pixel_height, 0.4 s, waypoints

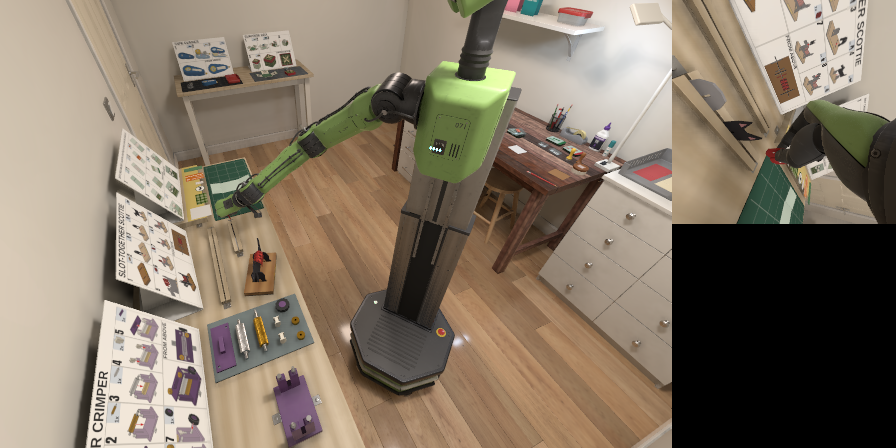R -444 847 956, -25 77 58, -92 0 -40, 0, tips 16 41 124, 17 54 126, 6 45 63, -10 43 56. Base. Camera 940, 0 69 73, 100 0 0

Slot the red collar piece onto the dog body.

R231217122517451494500t502510497i501490496m500500501r500499501 B500500500
